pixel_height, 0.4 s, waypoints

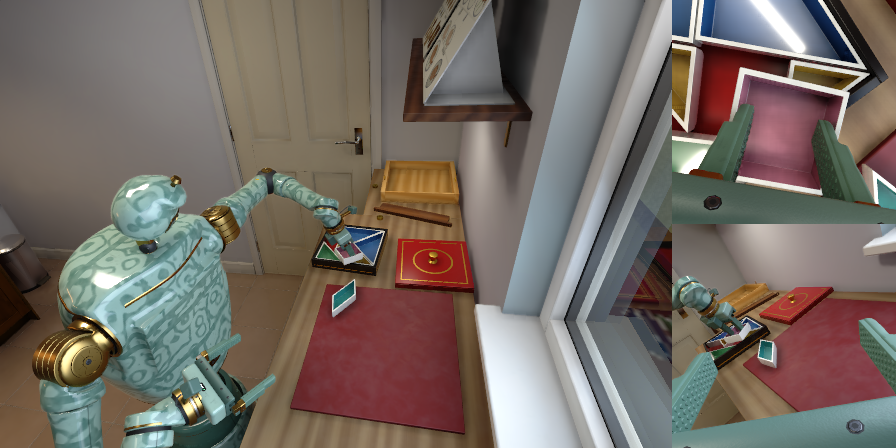R -219 645 483, 71 7 71, 68 20 -70, 110. L -12 824 1053, 31 94 14, 42 -1 -91, 46. Base. Camera 903, -4 56 83, 100 7 0

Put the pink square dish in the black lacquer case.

R250359258500500500500 L347244076500494500503 B500500500
